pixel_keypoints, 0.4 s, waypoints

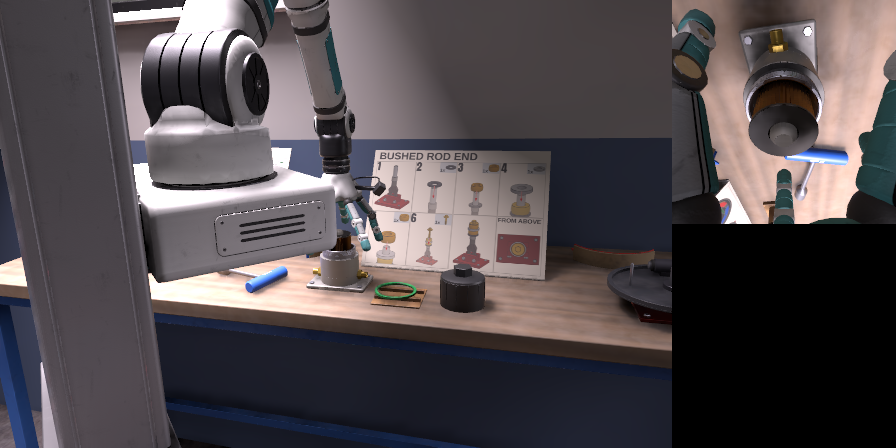R 7 33 1207, 4 97 26, -98 8 -16, 158, tips 0 -89 147, 110 -36 131, 51 71 148, -52 72 147, -111 -36 130. Camera 1268, -4 -97 -26

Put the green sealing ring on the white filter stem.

R500434498538509498465519498t500512500i502499498m497494499r505494499l498500498
